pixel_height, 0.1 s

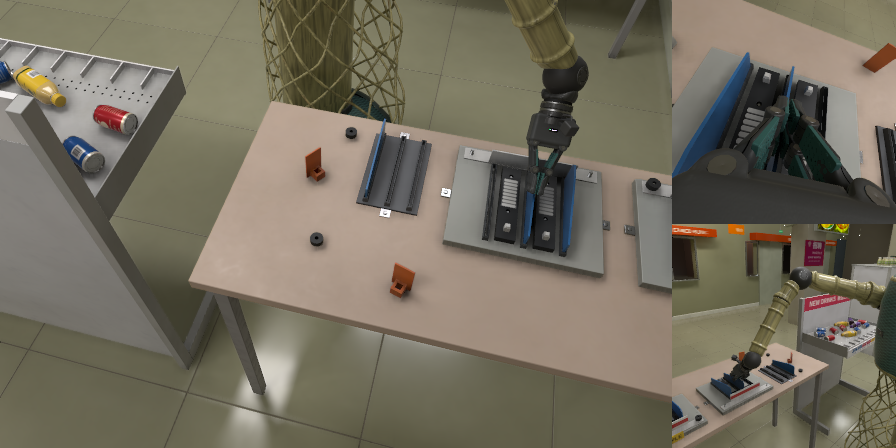R 428 901 709, -18 70 -69, -97 0 25, 2. Base. Camera 990, 0 83 56, 100 -1 0

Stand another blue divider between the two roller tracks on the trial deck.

R534186085500500500498 B500500500
